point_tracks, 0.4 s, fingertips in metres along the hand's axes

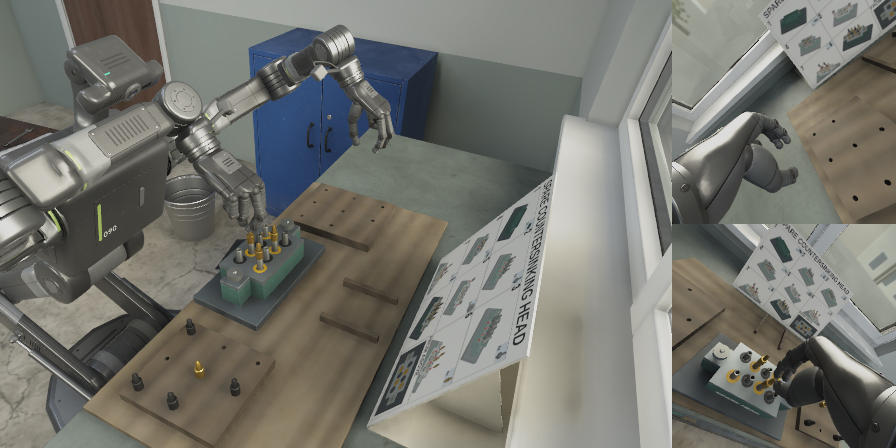R -158 -4 804, 1 83 56, 89 24 -39, 3, tips 16 37 124, 24 53 125, 6 56 125, -9 41 58, -22 41 52. L 71 -186 1040, -5 80 60, -89 -31 34, 37, tips 15 -21 124, 24 -72 125, 6 -73 125, -10 -40 66, -21 -39 60. Base. Camera 633, 5 -80 -60
0: (237.6, 159.5, 0.737)
1: (241.3, 219.3, 0.808)
2: (251.7, 222.4, 0.799)
3 thumb: (0.016, 0.037, 0.124)
4 index: (0.024, 0.053, 0.125)
5 middle: (0.006, 0.056, 0.125)
6 ring: (-0.009, 0.041, 0.058)
7 little: (-0.022, 0.041, 0.052)
10: (371.2, 91.6, 0.968)
11: (354.9, 139.2, 1.049)
12: (377.3, 145.3, 1.030)
13 thumb: (0.015, -0.021, 0.124)
14 index: (0.024, -0.072, 0.125)
15 middle: (0.006, -0.073, 0.125)
16 ring: (-0.010, -0.040, 0.066)
17 little: (-0.021, -0.039, 0.060)
base: (0.000, 0.000, 0.000)

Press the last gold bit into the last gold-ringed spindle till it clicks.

0: (215.7, 188.5, 0.656)
1: (216.3, 249.7, 0.732)
2: (236.6, 257.0, 0.717)
3 thumb: (0.015, 0.029, 0.124)
4 index: (0.024, 0.065, 0.125)
5 middle: (0.006, 0.065, 0.125)
6 ring: (-0.010, 0.041, 0.064)
7 little: (-0.021, 0.039, 0.058)
10: (371.1, 91.8, 0.967)
11: (354.8, 139.4, 1.049)
12: (377.1, 145.5, 1.030)
13 thumb: (0.016, -0.021, 0.124)
14 index: (0.024, -0.072, 0.126)
15 middle: (0.005, -0.072, 0.125)
16 ring: (-0.010, -0.039, 0.066)
17 little: (-0.021, -0.039, 0.059)
